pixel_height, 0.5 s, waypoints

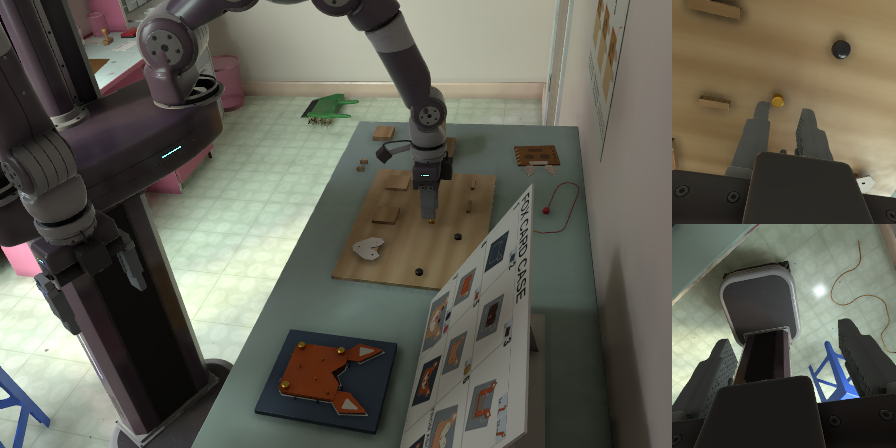R -381 524 590, 0 100 0, -66 0 -76, 94. L 117 696 986, 0 100 -1, -27 -1 -96, 27. Base. Camera 746, -6 59 81, 99 11 0

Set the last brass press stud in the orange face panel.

R104300222 L430207045501500499500 B500500500
